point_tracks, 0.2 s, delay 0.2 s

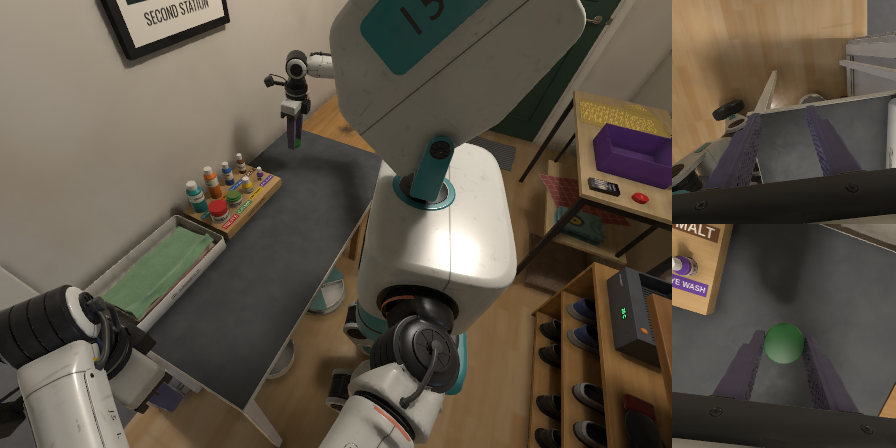R -145 -290 1060, -13 63 77, 30 -71 63, 45. L -282 265 480, -5 65 75, -89 -37 26, 52. Base. Camera 728, 5 -66 -75
0: (294.5, 108.6, 0.968)
1: (290.0, 145.2, 1.039)
2: (297.1, 135.2, 1.080)
10: (120.7, 367.9, 0.390)
11: (140.9, 378.5, 0.490)
12: (174.3, 402.0, 0.471)
base: (0.000, 0.000, 0.000)

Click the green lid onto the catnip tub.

0: (281.6, 115.1, 0.925)
1: (279.4, 152.4, 0.998)
2: (283.9, 143.0, 1.034)
10: (120.5, 367.9, 0.389)
11: (140.8, 378.5, 0.490)
12: (174.1, 401.9, 0.471)
